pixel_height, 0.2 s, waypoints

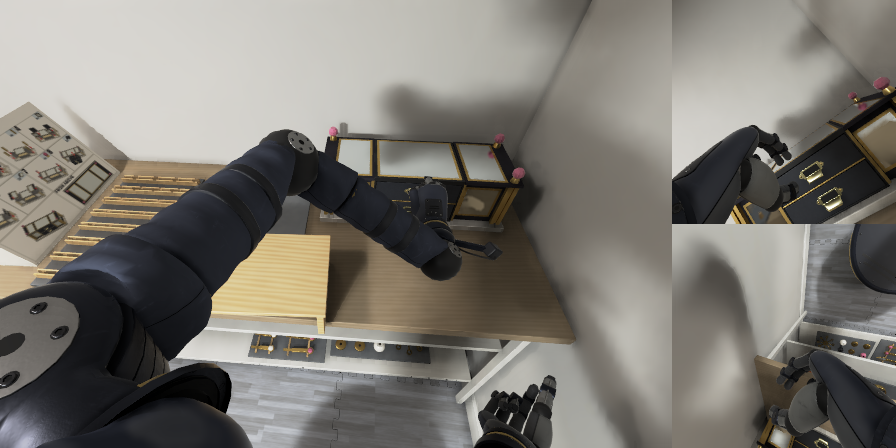R 309 498 133, 68 -3 74, 12 99 -7, 30, tips 15 24 124, 24 69 125, 6 69 125, -10 40 66, -21 39 59. L 216 482 538, 6 67 74, -6 75 -66, 30, tips 15 -24 124, 24 -69 125, 6 -70 126, -10 -40 66, -22 -39 59. Base. Head 34 46. Camera 674, 0 72 69, 100 0 0

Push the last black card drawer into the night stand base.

R542391175500500500501t500500500m500500500r500500500l500500500 L425200184500500500489t500494500i500505500m500506500r500501500l500500500 B500500500 E499500
